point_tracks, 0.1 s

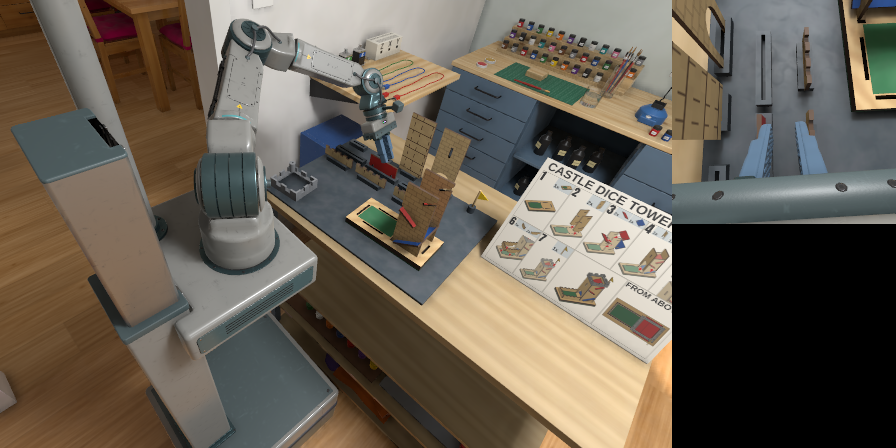R 156 -204 1138, 30 87 38, -63 48 -61, 22. Base. Camera 754, 9 -70 -71
0: (375.9, 117.3, 1.092)
1: (389.7, 153.5, 1.151)
2: (382.2, 158.6, 1.125)
base: (0.000, 0.000, 0.000)

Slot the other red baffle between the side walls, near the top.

0: (376.2, 116.3, 1.118)
1: (389.5, 151.7, 1.177)
2: (381.6, 156.7, 1.154)
